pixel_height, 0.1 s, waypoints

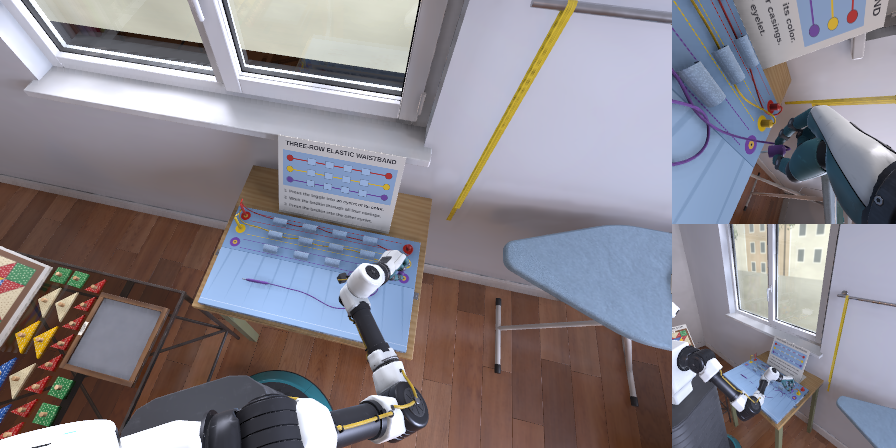R 196 1040 396, 58 80 -12, 23 -2 97, 3, tips 15 35 124, 23 60 125, 7 45 63, -10 43 56, -22 41 51. Base. Camera 1118, -1 88 48, 100 1 0

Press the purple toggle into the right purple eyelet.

R403273053496496486497t505525489i498474487m500500500r500500500l501499501 B500500500
